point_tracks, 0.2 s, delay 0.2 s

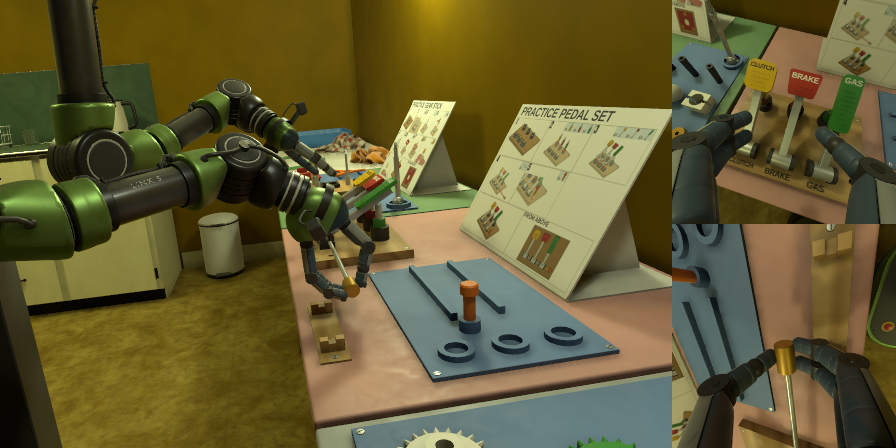R 21 88 760, 43 87 24, -90 44 0, 15, tips 0 -15 144, 12 17 146, -12 17 146. L -30 -122 1120, 73 54 42, 36 22 -91, 69, tips 0 44 146, 12 -42 146, -12 -43 147. Base. Camera 325, -8 -96 -25
0: (313.7, 211.1, 0.731)
1: (360.0, 277.3, 0.760)
2: (338.6, 287.9, 0.760)
3: (0.000, -0.015, 0.144)
4: (0.012, 0.017, 0.146)
5: (-0.012, 0.017, 0.146)
10: (278.5, 133.1, 1.070)
11: (328.4, 169.7, 1.079)
12: (314.7, 164.6, 1.160)
13: (0.000, 0.044, 0.146)
14: (0.012, -0.042, 0.146)
15: (-0.012, -0.043, 0.147)
base: (0.000, 0.000, 0.000)

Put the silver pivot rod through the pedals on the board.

0: (312.5, 210.2, 0.751)
1: (353.2, 276.7, 0.780)
2: (341.1, 282.7, 0.780)
3: (0.000, 0.007, 0.132)
4: (0.012, -0.003, 0.138)
5: (-0.012, -0.003, 0.138)
10: (254.8, 131.0, 1.124)
11: (304.0, 163.3, 1.152)
12: (285.6, 160.3, 1.226)
13: (0.000, 0.043, 0.146)
14: (0.012, -0.043, 0.147)
